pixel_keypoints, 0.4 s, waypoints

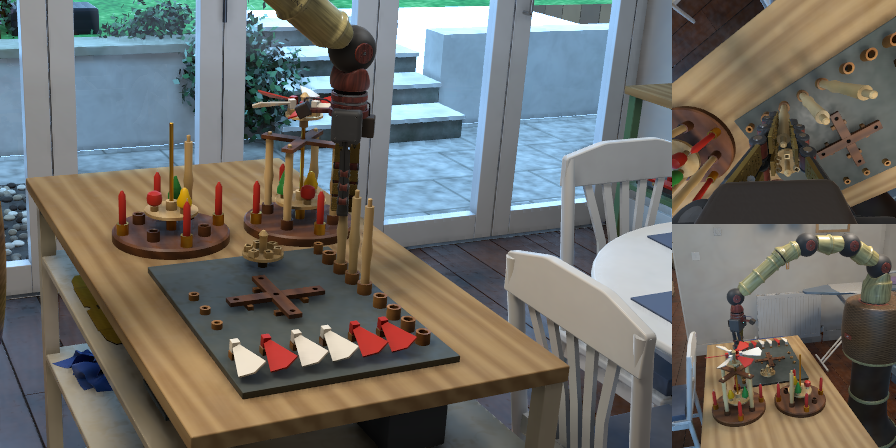R 13 -37 1945, -5 94 33, -9 33 -94, 14. Base. Camera 1561, 5 -94 -33

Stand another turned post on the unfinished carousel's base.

R506336495503430494502437496 B500500500
